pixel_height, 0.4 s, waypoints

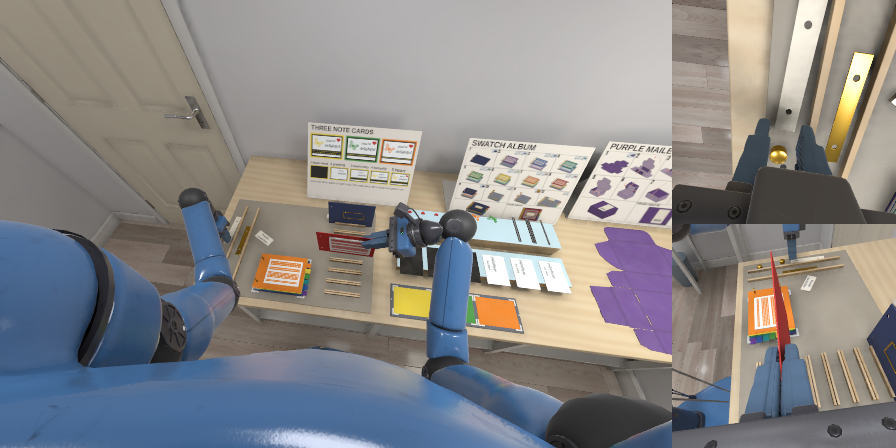R 85 589 321, -81 58 14, 14 -5 99, 5. L -418 802 454, 0 100 0, 98 0 -20, 28. Base. Head 11 57. Camera 843, 0 84 54, 100 0 0

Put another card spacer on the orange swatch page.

R367241253500500500495 L224240019500500501500 B500500500 E500500
